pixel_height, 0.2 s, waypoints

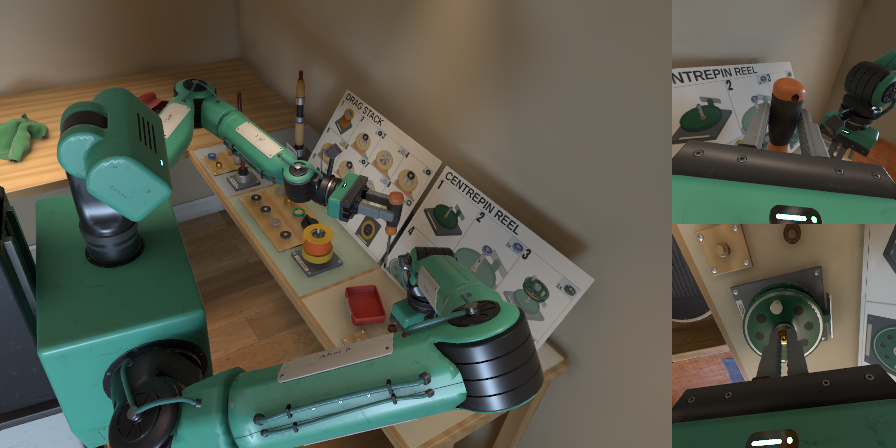R 211 862 698, 1 100 0, 87 -1 49, 8. L 157 682 893, 92 0 -39, -39 0 -92, 33. Base. Camera 949, 4 63 77, 100 -6 0

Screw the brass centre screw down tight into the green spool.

R414342088501523500513 L390208268500500500490 B500500500
